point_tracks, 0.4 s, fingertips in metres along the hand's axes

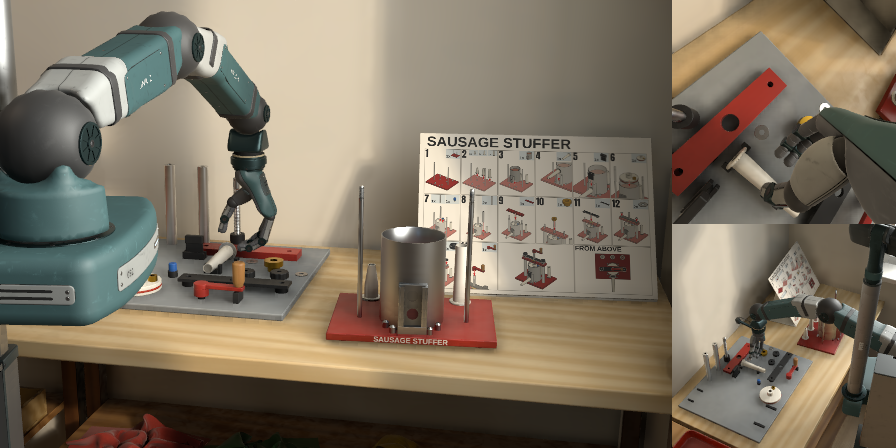R -190 21 1779, -60 74 31, 78 62 3, 33, tips 15 23 124, 21 71 126, 4 71 125. Base. Camera 1391, 1 -97 -25
0: (270.6, 185.9, 1.742)
1: (222.4, 225.3, 1.778)
2: (244.8, 243.0, 1.779)
3 thumb: (0.015, 0.023, 0.124)
4 index: (0.021, 0.071, 0.126)
5 middle: (0.004, 0.071, 0.125)
base: (0.000, 0.000, 0.000)

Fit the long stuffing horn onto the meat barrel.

0: (270.5, 189.5, 1.743)
1: (222.5, 228.6, 1.780)
2: (244.8, 246.5, 1.780)
3 thumb: (0.015, 0.022, 0.124)
